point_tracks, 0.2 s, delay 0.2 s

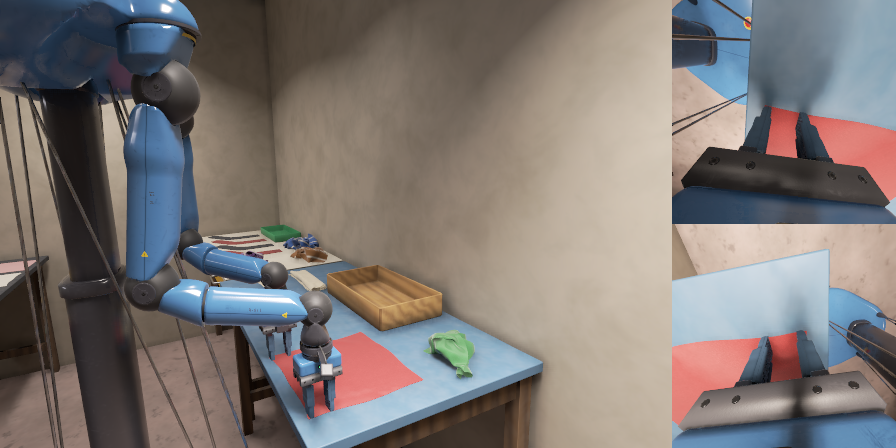R -35 395 818, 4 98 17, -90 11 -42, 36. L -157 359 1055, 4 98 17, 90 -11 43, 36. Base. Camera 541, -4 -98 -17
0: (315.9, 354.0, 0.797)
1: (330.5, 401.2, 0.829)
2: (306.8, 409.4, 0.806)
10: (275.8, 310.7, 1.035)
11: (288.3, 348.7, 1.067)
12: (269.1, 353.8, 1.043)
base: (0.000, 0.000, 0.000)

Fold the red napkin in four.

0: (318.4, 355.2, 0.800)
1: (330.3, 403.0, 0.830)
2: (311.8, 409.5, 0.811)
10: (277.7, 311.1, 1.038)
11: (288.1, 349.5, 1.067)
12: (273.1, 353.5, 1.049)
